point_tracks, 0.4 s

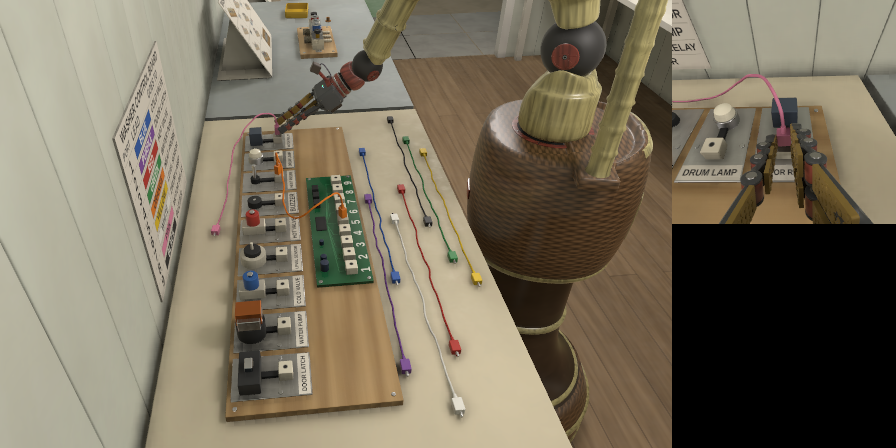R -142 -275 1551, -81 52 26, -13 -61 78, 16. Base. Camera 807, -1 -79 -62
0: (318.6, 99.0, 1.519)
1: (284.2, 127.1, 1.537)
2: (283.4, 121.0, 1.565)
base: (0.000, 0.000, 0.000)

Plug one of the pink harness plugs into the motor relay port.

0: (318.4, 101.6, 1.522)
1: (284.5, 128.8, 1.547)
2: (284.0, 125.4, 1.563)
